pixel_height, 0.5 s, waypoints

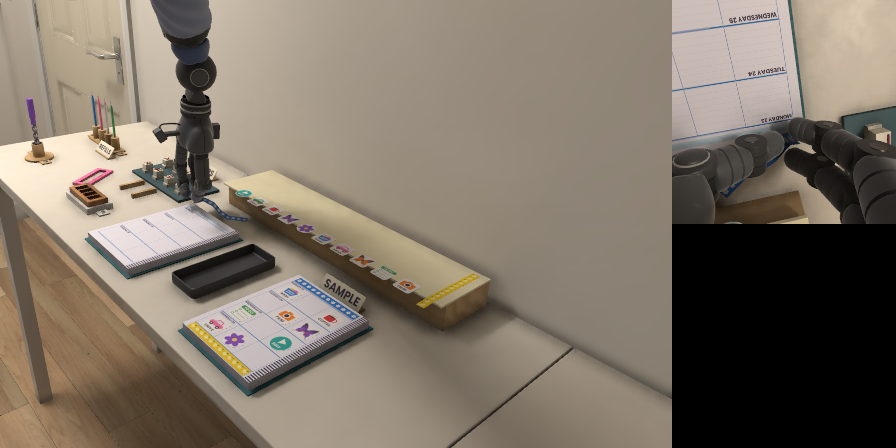R -274 528 1187, -8 99 8, -50 -11 86, 1, tips 0 -11 174, 15 13 177, -15 11 177. Camera 530, 2 44 90, 100 -5 0

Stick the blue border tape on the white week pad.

R194191002500500500499t500500501i500499500m500500500
